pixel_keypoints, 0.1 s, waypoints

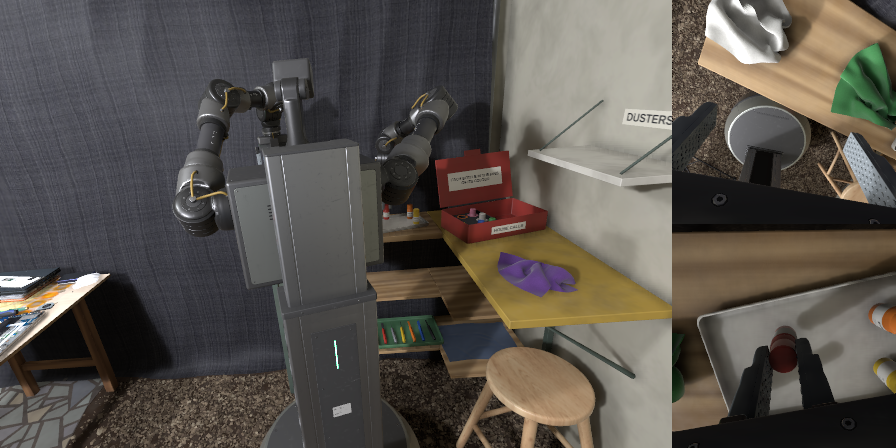R 214 -78 1471, 5 88 48, 97 -15 17, 21. L -229 -221 1346, 9 93 36, 97 -17 20, 110. Base. Camera 548, -8 -93 -36

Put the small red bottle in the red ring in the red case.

R548417490545457490551456489 L436367499457411500424417500 B500500500
